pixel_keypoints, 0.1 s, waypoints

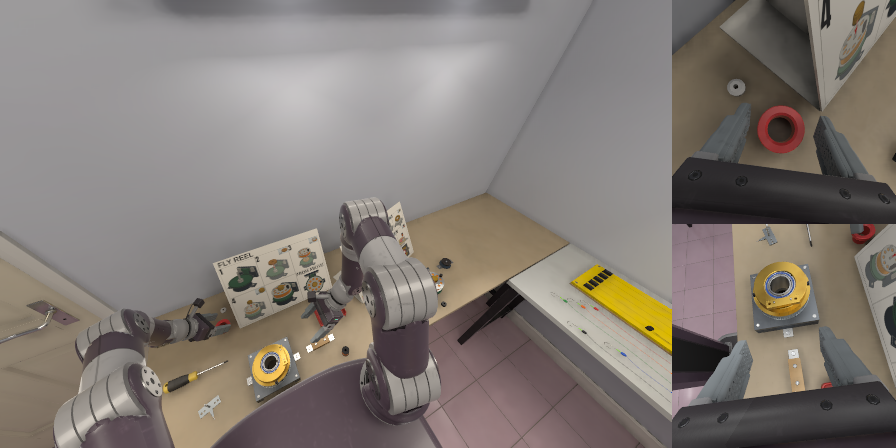R -83 338 737, -59 75 31, -45 -62 64, 75. L -458 389 883, 32 25 91, 84 37 -40, 71. Base. Camera 947, 0 -72 -69

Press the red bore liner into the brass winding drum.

R495617500480672500469633500 L359654518393656515379637515 B501500500
